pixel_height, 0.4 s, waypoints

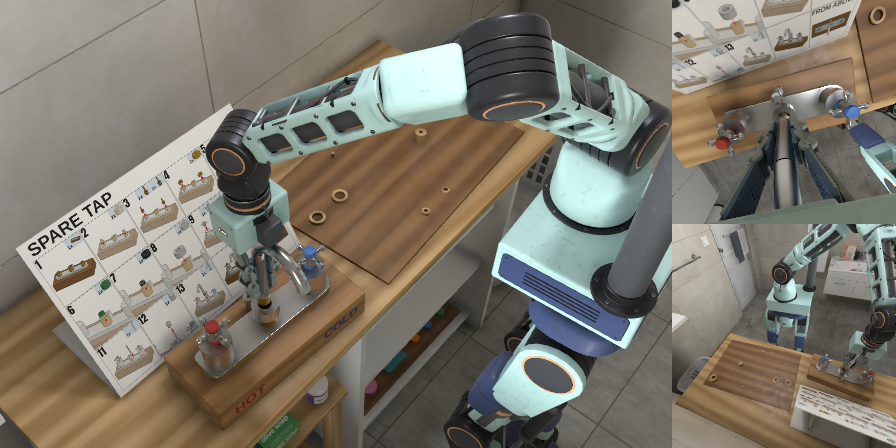R -123 946 689, 1 100 -2, 71 0 71, 19. Base. Camera 1126, -1 76 65, 100 1 0

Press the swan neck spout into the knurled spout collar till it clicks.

R260279177500500500490 B500500500
